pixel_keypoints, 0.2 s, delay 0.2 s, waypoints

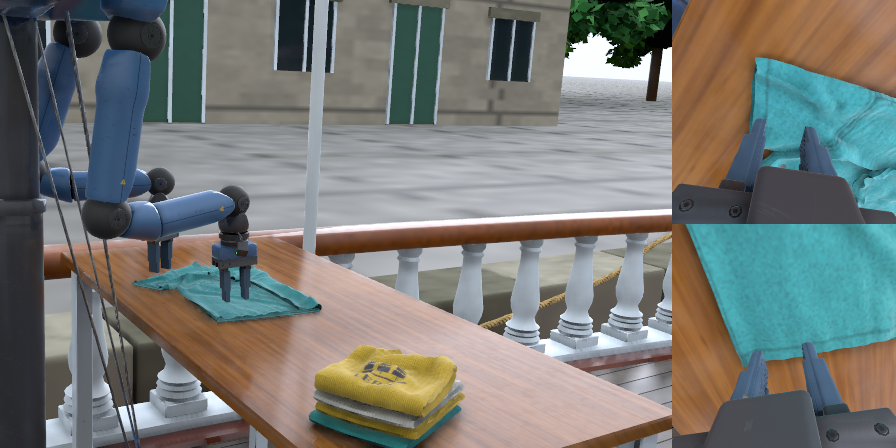R -236 166 1936, 0 98 22, 87 -10 48, 36. L -461 110 2165, -4 98 21, 48 -17 86, 36. Base. Camera 612, 6 -98 -20

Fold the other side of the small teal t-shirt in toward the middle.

R387538495375614494397610494 L323496501330561500315566500 B500500500
